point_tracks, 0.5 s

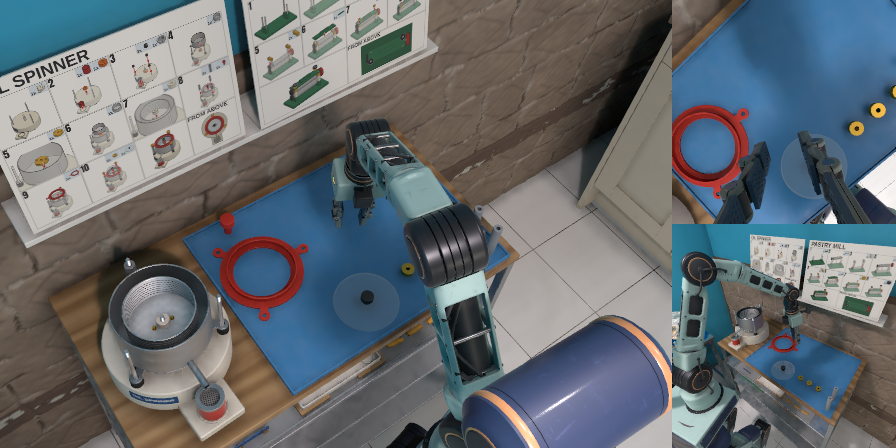R 30 -15 1544, -9 46 89, 99 -9 15, 37. Base. Camera 1445, 6 -57 -82
0: (356.6, 185.7, 1.437)
1: (335.8, 216.8, 1.540)
2: (363.7, 214.3, 1.548)
base: (0.000, 0.000, 0.000)

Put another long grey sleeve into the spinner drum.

0: (416.8, 173.6, 1.486)
1: (393.9, 205.7, 1.588)
2: (421.2, 206.3, 1.591)
